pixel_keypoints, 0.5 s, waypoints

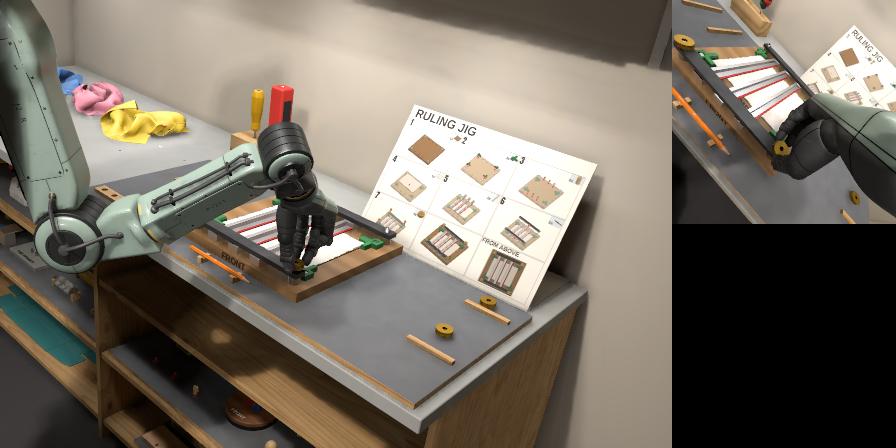R -70 59 1197, -13 90 41, 41 -32 85, 25, tips 19 35 148, 30 78 150, 8 79 150, -13 49 79. Base. Camera 1406, 12 -90 -42

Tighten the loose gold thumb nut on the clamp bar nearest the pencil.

R466455500451551512466549489t502512497i500494498m500493497r500500493 B500500500
